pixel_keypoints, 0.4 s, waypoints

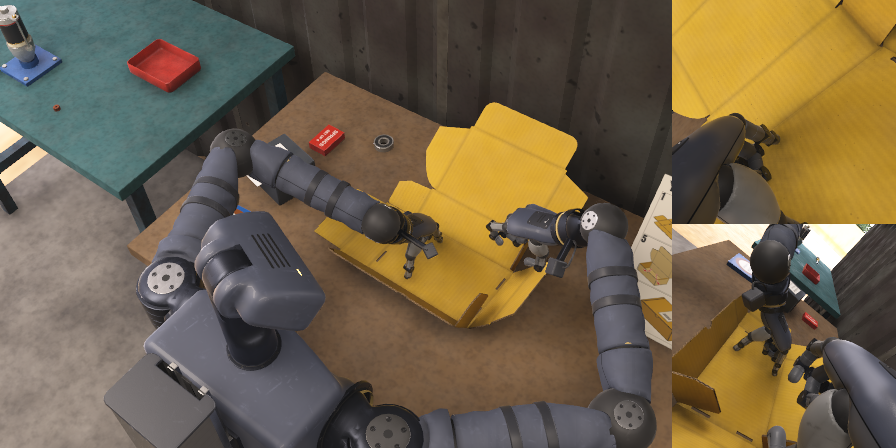R 321 55 1472, -7 53 85, -77 -57 29, 30, tips 16 16 107, 16 77 108, 6 44 74, -10 40 66, -21 40 60. L 181 66 1687, 10 64 76, -66 62 -44, 66, tips 18 7 124, 16 -105 124, 7 -43 74, -9 -40 66, -21 -39 59. Base. Camera 1370, -9 -63 -77

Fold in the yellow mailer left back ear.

R692491500t500500500i500500500m500500500r500500500l500500500 L583500509574571512595538507t501494501i498497498m500500500l500500500 B500500500
